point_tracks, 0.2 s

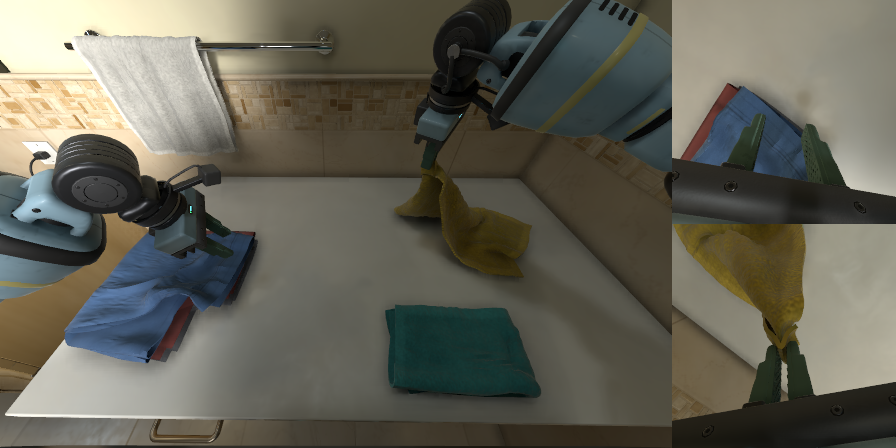R 193 -132 465, 9 52 85, -59 72 -37, 8. L -220 35 439, 26 45 86, 34 79 -52, 39. Base. Head 0 46. Camera 1258, 0 -70 -72
0: (447.0, 103.1, 0.364)
1: (430.9, 155.4, 0.471)
2: (425.0, 163.6, 0.460)
10: (168.2, 210.6, 0.337)
11: (224.4, 253.9, 0.424)
12: (221.9, 228.8, 0.455)
base: (0.000, 0.000, 0.000)
head: (0.001, 0.798)

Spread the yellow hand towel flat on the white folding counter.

0: (433.5, 113.5, 0.359)
1: (420.4, 164.4, 0.465)
2: (416.1, 172.4, 0.455)
10: (168.1, 210.8, 0.337)
11: (224.3, 254.1, 0.424)
12: (221.9, 229.0, 0.455)
